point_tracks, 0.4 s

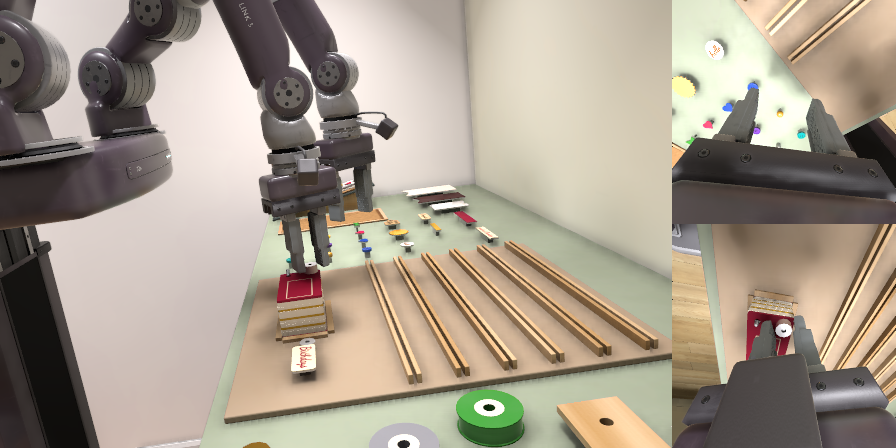R -36 49 720, 13 96 23, 90 -22 38, 24. L 26 -25 888, 12 96 24, -72 25 -64, 57. Base. Camera 292, -12 -96 -23
0: (295.8, 172.5, 0.693)
1: (293.9, 262.2, 0.712)
2: (323.6, 254.4, 0.729)
10: (341.8, 137.5, 0.860)
11: (333.8, 213.7, 0.863)
12: (365.8, 203.1, 0.913)
base: (0.000, 0.000, 0.000)

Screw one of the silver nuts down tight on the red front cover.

0: (295.4, 172.6, 0.692)
1: (293.9, 262.5, 0.710)
2: (322.8, 254.3, 0.729)
10: (341.8, 137.5, 0.860)
11: (333.8, 213.6, 0.863)
12: (365.7, 203.1, 0.913)
